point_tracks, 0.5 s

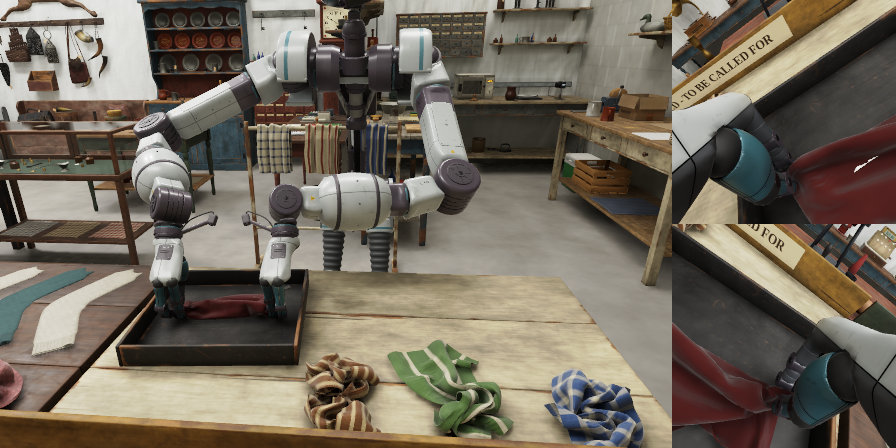R -377 204 1064, 1 93 37, -1 37 -93, 0, tips 21 47 154, 31 64 155, 6 62 153. L -139 201 1053, 2 93 36, 0 -36 93, 0, tips 20 -44 154, 31 -63 155, 6 -61 154. Base. Camera 1402, -2 -93 -36
0: (168.4, 263.5, 1.020)
1: (177.4, 306.6, 1.073)
2: (174.6, 311.2, 1.054)
3: (0.021, 0.047, 0.154)
4: (0.031, 0.064, 0.155)
5: (0.006, 0.062, 0.153)
10: (272.2, 262.5, 1.010)
11: (276.3, 306.2, 1.063)
12: (275.3, 310.8, 1.044)
13: (0.020, -0.044, 0.154)
14: (0.031, -0.063, 0.155)
15: (0.006, -0.061, 0.154)
base: (0.000, 0.000, 0.000)

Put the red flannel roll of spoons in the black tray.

0: (168.5, 263.6, 1.020)
1: (180.3, 302.0, 1.093)
2: (171.5, 316.4, 1.035)
3: (0.021, 0.024, 0.153)
4: (0.030, 0.091, 0.155)
5: (0.006, 0.091, 0.155)
10: (272.2, 262.5, 1.010)
11: (277.4, 301.8, 1.081)
12: (274.2, 315.7, 1.025)
13: (0.022, -0.024, 0.153)
14: (0.029, -0.092, 0.154)
15: (0.006, -0.085, 0.154)
